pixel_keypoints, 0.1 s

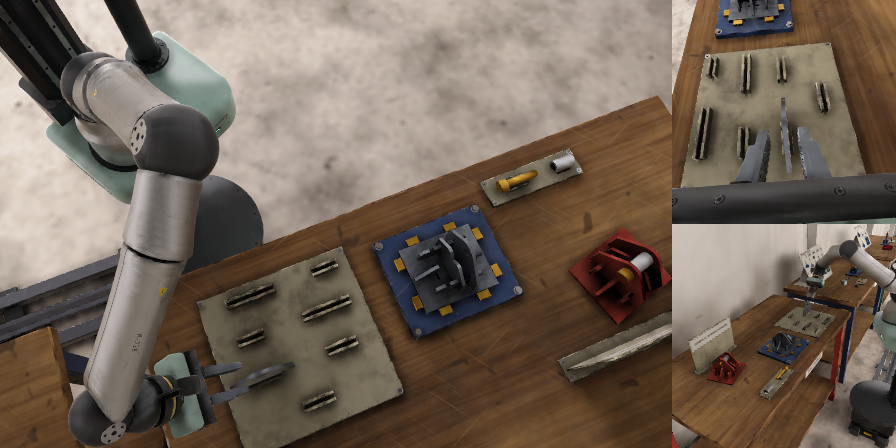R -160 249 891, 64 1 77, 37 87 -32, 28. Camera 1045, 0 -34 -94

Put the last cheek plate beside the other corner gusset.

R335758504394710504403753504
